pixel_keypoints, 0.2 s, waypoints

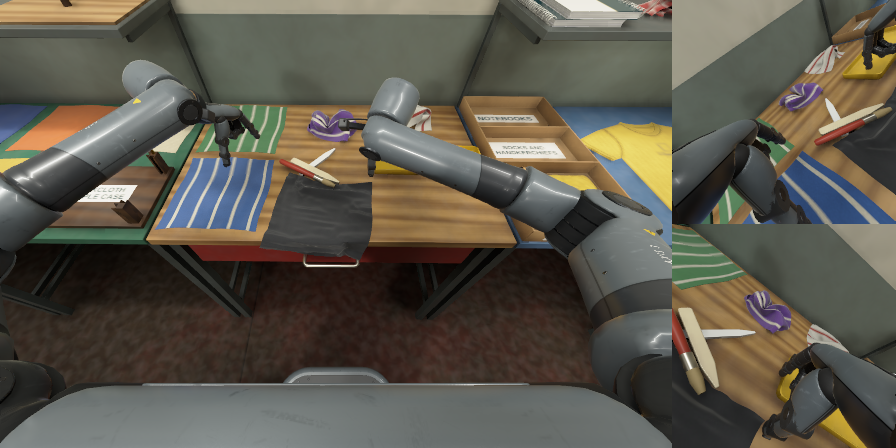R 92 -165 667, -1 64 77, 7 -76 64, 44, tips 17 9 125, 27 88 127, 6 49 105, -13 49 107. L -244 -197 650, 9 60 80, -37 76 -53, 71, tips 17 13 122, 29 -105 124, 6 -44 75, -13 -40 67. Base. Head 0 55. Camera 1305, 0 -57 -82

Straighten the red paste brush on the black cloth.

R540339500534421486534390513t500478496i502517497m500495471r500490463 L382315500393401497415367503t500500500i500500500m500500500r500500500
